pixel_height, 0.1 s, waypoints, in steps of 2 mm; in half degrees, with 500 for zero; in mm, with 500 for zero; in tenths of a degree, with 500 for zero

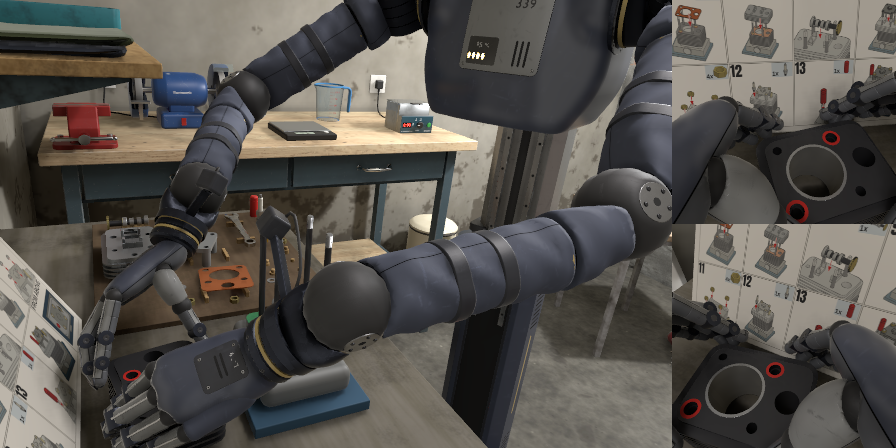R -176 362 477, 35 79 -50, -82 0 -57, 96, tips 15 -12 123, 21 106 124, 4 106 126, -12 107 121, -28 105 102. L -135 361 417, -35 79 51, 82 0 57, 96, tips 15 12 123, 21 -106 124, 4 -106 125, -13 -107 122, -28 -104 102. Base. Camera 1286, 3 36 93, 100 -7 0

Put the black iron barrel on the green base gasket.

R156366458500500501500t499500500i500500501m500500500r500499500 L174398458500500500500 B500500500
